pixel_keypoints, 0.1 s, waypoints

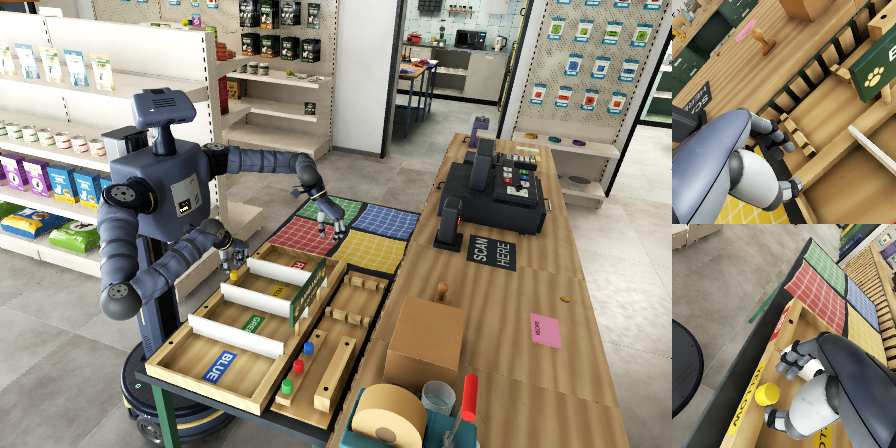R -345 141 1440, -3 88 48, 36 -44 82, 41, tips 15 19 124, 23 75 125, 7 75 125, -10 40 66, -21 39 59. L -22 42 1472, -6 87 49, -87 -29 41, 30, tips 15 -24 125, 24 -69 126, 6 -69 126, -10 -40 66, -21 -39 60. Base. Camera 929, 5 -87 -49

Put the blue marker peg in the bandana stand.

R394514469392570466403553474t500499500i500500500m500500500r500500500l501500500 L494470501488514499498519502t500500500i500500500m500500500r500499500l499500500 B500500501
